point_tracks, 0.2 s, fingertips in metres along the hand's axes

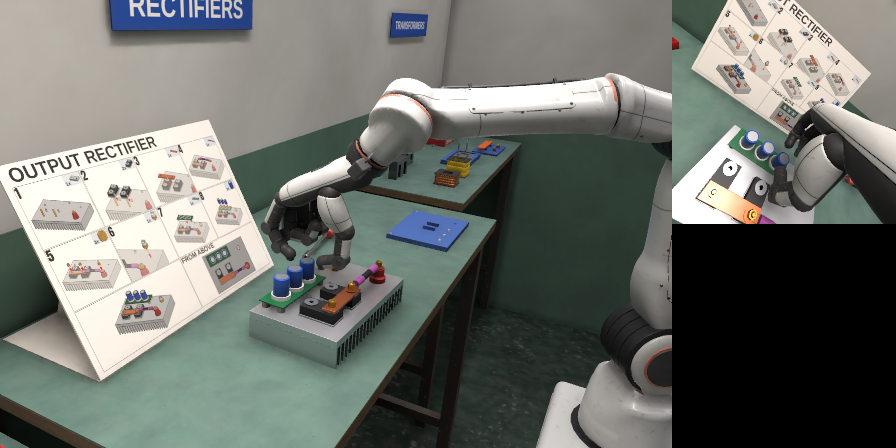R -48 66 916, -7 93 36, -89 -22 40, 22, tips 24 36 155, 24 97 156, 9 62 105, -14 57 93, -30 56 84. Base. Camera 476, 6 -93 -36
0: (309.0, 193.4, 0.873)
1: (316.8, 266.9, 0.908)
2: (294.2, 260.4, 0.925)
3 thumb: (0.024, 0.036, 0.155)
4 index: (0.024, 0.097, 0.156)
5 middle: (0.009, 0.062, 0.105)
6 ring: (-0.014, 0.057, 0.093)
7 little: (-0.030, 0.056, 0.084)
base: (0.000, 0.000, 0.000)

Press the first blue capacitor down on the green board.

0: (310.8, 179.8, 0.864)
1: (319.7, 254.8, 0.898)
2: (295.0, 248.0, 0.917)
3 thumb: (0.023, 0.034, 0.155)
4 index: (0.023, 0.098, 0.156)
5 middle: (0.009, 0.061, 0.104)
6 ring: (-0.014, 0.058, 0.093)
